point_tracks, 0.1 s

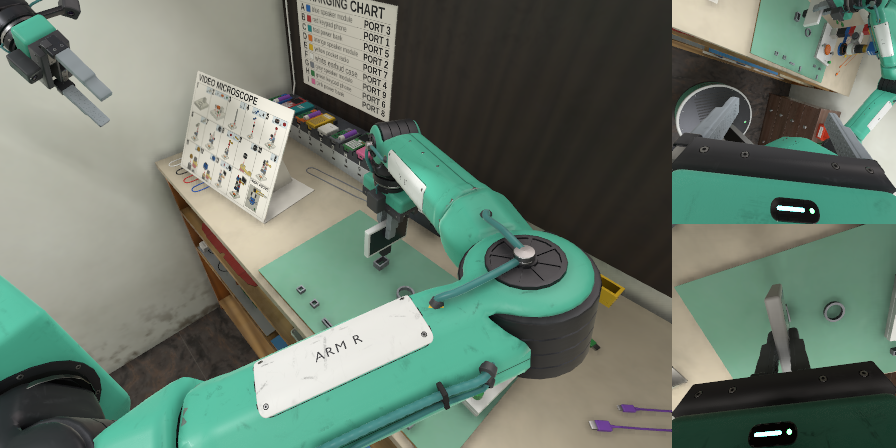R 106 12 756, 3 72 69, 57 55 -60, 14. L -378 -190 578, 64 69 34, 55 -9 -83, 110. Camera 651, -3 -73 -68
0: (389.9, 182.7, 0.673)
1: (380.3, 224.1, 0.766)
2: (390.9, 233.2, 0.746)
10: (29.8, 39.8, 0.537)
11: (99.2, 88.2, 0.524)
12: (98.8, 118.2, 0.632)

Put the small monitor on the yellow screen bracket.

0: (409.9, 168.3, 0.640)
1: (401.2, 213.7, 0.732)
2: (406.2, 220.0, 0.718)
10: (29.4, 39.7, 0.537)
11: (98.9, 88.1, 0.524)
12: (98.6, 118.2, 0.632)
